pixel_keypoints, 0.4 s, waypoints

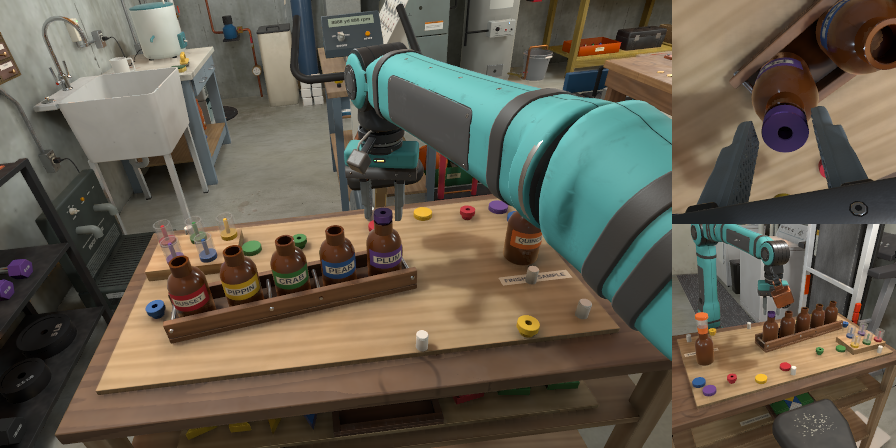R 81 -22 711, 9 83 56, -97 -6 25, 40. Camera 553, -8 -82 -56

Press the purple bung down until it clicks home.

R544374491564474492529471492
